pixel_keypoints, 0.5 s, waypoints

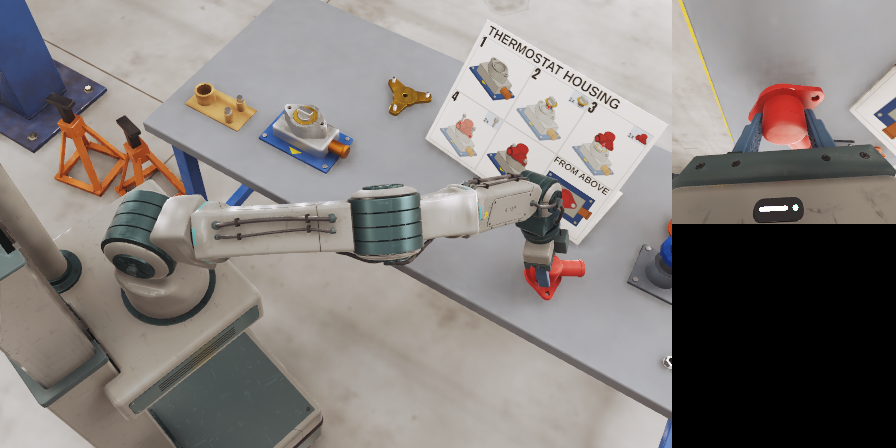R 414 87 1235, 33 62 71, 36 -78 51, 53. Base. Camera 1144, 2 -54 -84

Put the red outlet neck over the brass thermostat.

R663439501658520503676490494
